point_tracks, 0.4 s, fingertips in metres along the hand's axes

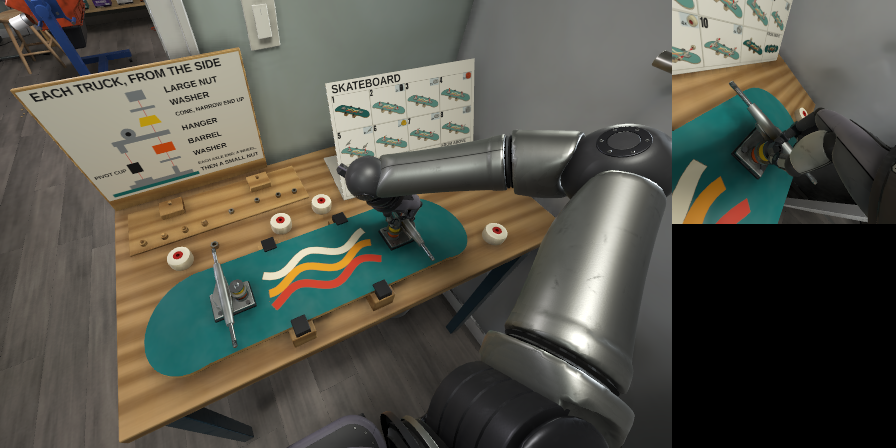R 131 -9 656, 0 61 79, 90 -35 27, 5, tips 9 27 104, 14 50 106, 6 37 53, -8 36 46. Base. Head -25 52. Camera 635, 0 -62 -79
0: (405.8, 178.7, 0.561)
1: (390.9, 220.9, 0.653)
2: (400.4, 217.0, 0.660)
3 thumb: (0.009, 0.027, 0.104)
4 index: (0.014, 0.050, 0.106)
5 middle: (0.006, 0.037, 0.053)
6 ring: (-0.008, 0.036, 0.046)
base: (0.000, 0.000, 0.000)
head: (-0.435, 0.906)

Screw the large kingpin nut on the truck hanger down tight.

0: (406.4, 179.2, 0.560)
1: (392.1, 221.2, 0.653)
2: (400.1, 218.3, 0.658)
3 thumb: (0.026, 0.057, 0.088)
4 index: (0.019, 0.022, 0.092)
